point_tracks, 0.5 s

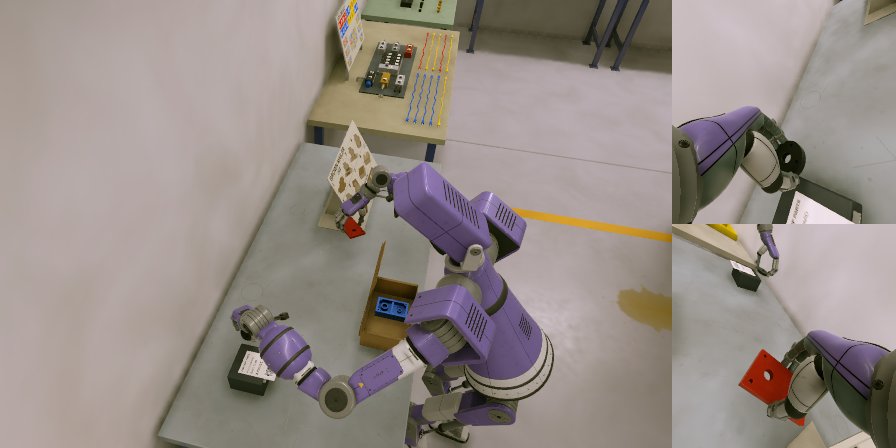R 55 7 1796, -9 72 69, -89 25 -38, 58, tips 15 9 124, 21 82 125, 3 82 125, -13 78 121. L -268 331 1488, -8 72 69, 53 62 -58, 46, tips 15 -17 124, 21 -79 125, 4 -78 125, -13 -72 121. Base. Camera 2202, 2 -71 -71
0: (353.6, 200.7, 1.714)
1: (358.9, 222.3, 1.811)
2: (340.7, 227.6, 1.781)
3: (0.015, 0.009, 0.124)
4: (0.021, 0.082, 0.125)
5: (0.003, 0.082, 0.125)
6: (-0.013, 0.078, 0.121)
10: (246.7, 306.6, 1.406)
11: (253.0, 337.9, 1.469)
12: (243.8, 321.9, 1.508)
13: (0.015, -0.017, 0.124)
14: (0.021, -0.079, 0.125)
15: (0.004, -0.078, 0.125)
16: (-0.013, -0.072, 0.121)
base: (0.000, 0.000, 0.000)

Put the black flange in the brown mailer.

0: (354.1, 200.5, 1.712)
1: (357.6, 222.6, 1.806)
2: (342.8, 226.9, 1.782)
3: (0.015, 0.050, 0.114)
4: (0.020, 0.057, 0.120)
5: (0.004, 0.066, 0.121)
6: (-0.012, 0.074, 0.121)
10: (247.4, 306.5, 1.404)
11: (252.4, 336.2, 1.472)
12: (245.2, 323.7, 1.502)
13: (0.019, -0.055, 0.112)
14: (0.020, -0.053, 0.119)
15: (0.004, -0.063, 0.121)
base: (-0.115, -0.068, 0.112)
